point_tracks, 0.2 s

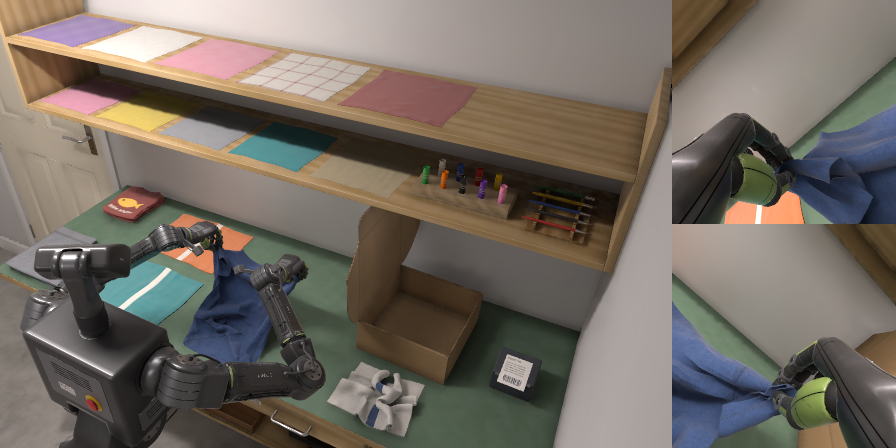R -137 168 1781, 19 55 81, 32 -82 48, 0, tips 16 44 122, 21 57 125, 4 55 124, -13 53 122, -28 55 110. L -392 74 1879, 20 54 82, -54 76 -37, 0, tips 15 -41 123, 21 -56 126, 4 -56 125, -13 -50 121, -28 -53 109. Base. Camera 1384, 0 -82 -58
0: (280.7, 257.5, 1.684)
1: (290.0, 279.6, 1.776)
2: (292.3, 274.1, 1.786)
3: (0.016, 0.044, 0.122)
4: (0.021, 0.057, 0.125)
5: (0.004, 0.055, 0.124)
6: (-0.013, 0.053, 0.122)
7: (-0.028, 0.055, 0.110)
10: (201.3, 226.0, 1.782)
11: (213.8, 248.0, 1.876)
12: (217.6, 243.3, 1.883)
13: (0.015, -0.041, 0.123)
14: (0.021, -0.056, 0.126)
15: (0.004, -0.056, 0.125)
16: (-0.013, -0.050, 0.121)
17: (-0.028, -0.053, 0.109)
base: (0.000, 0.000, 0.000)

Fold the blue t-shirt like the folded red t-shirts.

0: (276.9, 254.8, 1.646)
1: (287.7, 275.6, 1.742)
2: (289.8, 269.8, 1.750)
3: (0.017, 0.052, 0.118)
4: (0.021, 0.049, 0.122)
5: (0.004, 0.054, 0.123)
10: (193.4, 221.3, 1.745)
11: (207.8, 242.2, 1.842)
12: (211.5, 237.2, 1.849)
13: (0.017, -0.053, 0.118)
14: (0.020, -0.046, 0.121)
15: (0.004, -0.053, 0.123)
